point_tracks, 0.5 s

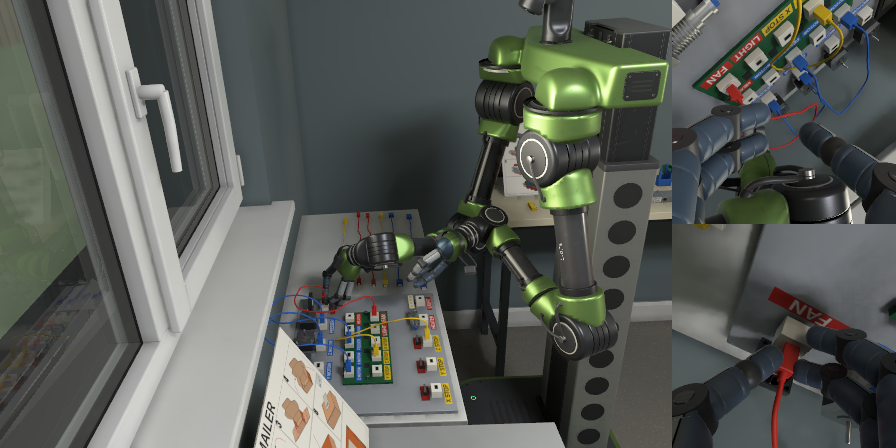R -22 193 1510, -46 78 42, 45 61 -65, 10, tips 0 -9 144, 12 23 146, -12 11 143. L 191 131 1358, -74 66 11, -37 -27 -89, 19, tips 0 19 145, 12 -18 146, -12 -18 146. Base. Camera 877, -8 -90 -44
0: (347.8, 261.1, 1.460)
1: (324.3, 290.7, 1.520)
2: (329.2, 298.4, 1.500)
3: (0.000, -0.009, 0.144)
4: (0.012, 0.023, 0.146)
5: (-0.012, 0.011, 0.143)
10: (451.4, 244.6, 1.344)
11: (411.5, 275.5, 1.340)
12: (415.5, 278.4, 1.375)
13: (0.000, 0.019, 0.145)
14: (0.012, -0.018, 0.146)
15: (-0.012, -0.018, 0.146)
base: (0.000, 0.000, 0.000)

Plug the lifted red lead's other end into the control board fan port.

0: (355.0, 244.2, 1.436)
1: (330.3, 273.9, 1.499)
2: (337.0, 283.9, 1.474)
3: (0.000, -0.017, 0.144)
4: (0.012, 0.026, 0.146)
5: (-0.012, 0.016, 0.144)
10: (451.9, 245.8, 1.339)
11: (411.1, 276.1, 1.330)
12: (416.7, 280.9, 1.370)
13: (0.000, 0.023, 0.145)
14: (0.012, -0.021, 0.146)
15: (-0.012, -0.021, 0.146)
